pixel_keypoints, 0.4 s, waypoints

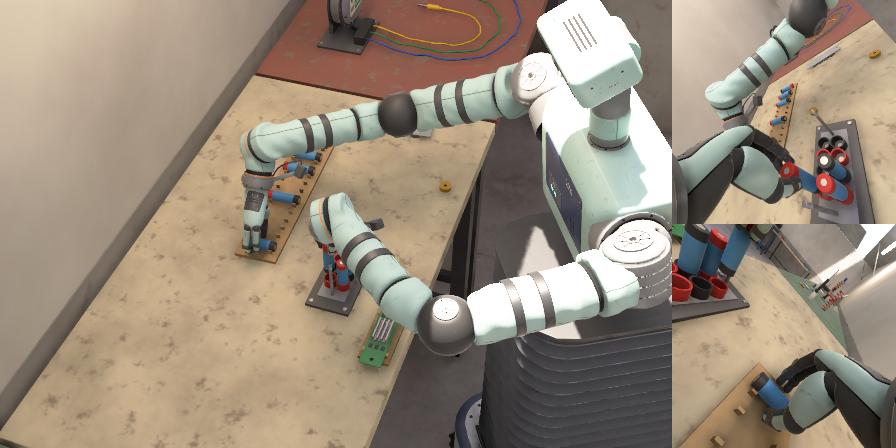R -156 35 1928, 4 70 72, -31 69 -66, 32, tips 12 17 104, 18 62 105, 3 61 105. L -15 42 1782, 7 68 73, 38 66 -65, 14, tips 13 -26 104, 18 -53 105, 3 -52 105. Base. Camera 1422, -5 -70 -71

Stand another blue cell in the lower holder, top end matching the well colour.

R417462501429510502419539500t500500500i500499500m500499500 L487485513494554515491543510t502483494i499512496m501504498 B500500500
